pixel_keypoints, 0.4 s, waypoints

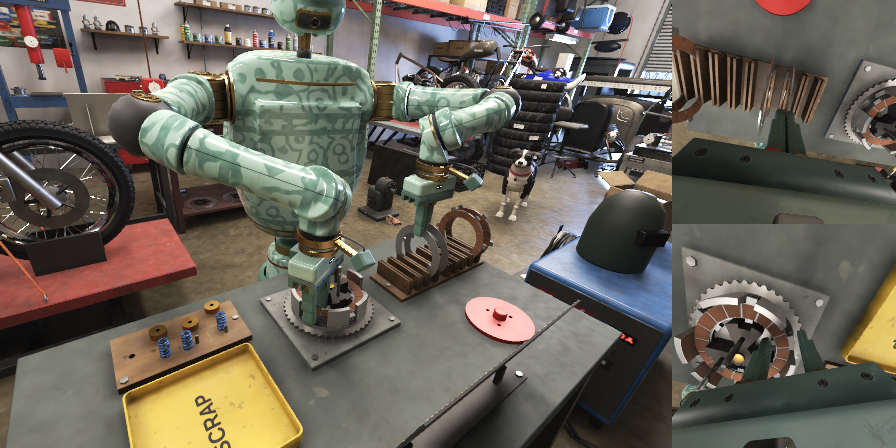R -35 147 583, -6 90 43, -41 37 -83, 37. L 184 13 729, -7 90 44, -81 21 -55, 1. Base. Camera 1304, 6 -90 -43

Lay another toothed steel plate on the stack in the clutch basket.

R482529492486606490472632497 L595418491582499494586498489 B500500500
